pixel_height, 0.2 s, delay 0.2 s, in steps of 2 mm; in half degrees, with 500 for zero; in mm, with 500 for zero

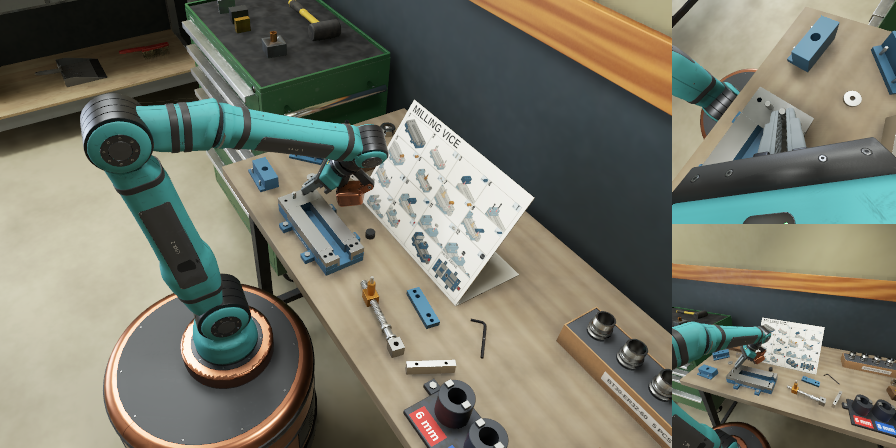R -63 949 1108, -66 73 19, 28 0 96, 9. Camera 1842, 1 70 72, 100 -1 0

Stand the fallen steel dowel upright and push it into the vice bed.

R307187444500500499491
